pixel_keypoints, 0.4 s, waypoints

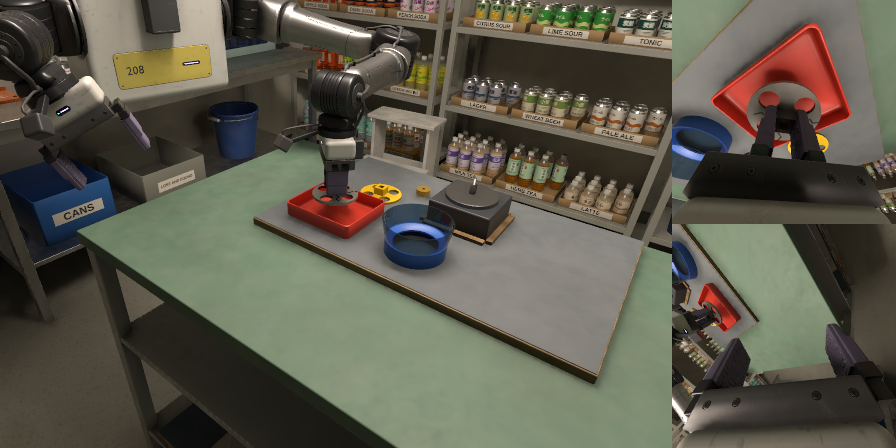R -324 -94 656, 41 72 56, -83 55 -10, 94. L -1 -74 871, -3 86 51, -15 -51 85, 21. Base. Camera 468, 2 -86 -51

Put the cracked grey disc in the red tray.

L499375521497457516499470523 B500500500
